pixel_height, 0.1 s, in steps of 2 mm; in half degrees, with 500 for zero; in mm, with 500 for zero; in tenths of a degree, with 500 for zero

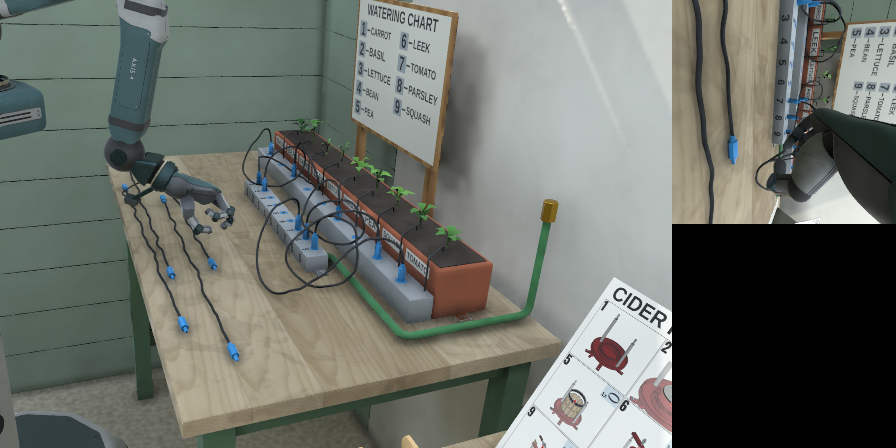R -199 529 1170, 52 67 -53, 74 -3 68, 10, tips 17 29 106, 18 65 108, 7 43 75. Base. Camera 1427, 2 39 92, 100 -6 0

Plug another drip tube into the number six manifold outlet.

R215247430500500500499t500500500i500501500m500500500 B500500500
